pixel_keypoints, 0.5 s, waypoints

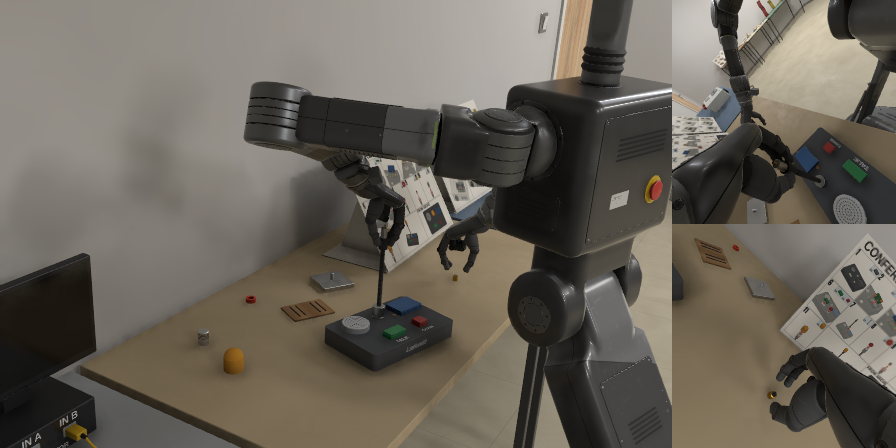R 296 101 1919, -4 93 35, -91 -18 37, 30, tips 15 25 124, 24 70 125, 6 69 125, -10 41 66, -21 39 59. L 95 31 1586, -4 94 35, -87 14 -48, 10, tips 15 -33 124, 24 -59 125, 6 -59 125, -10 -43 56, -22 -42 51. Base. Camera 799, 5 -93 -35

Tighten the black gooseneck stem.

R624491500630563500609557501t500500500i500500500m500500500r500500500l499500499 L550437500542519508550523493t500482494i498508497m500511495r500501500l501500500 B500500500
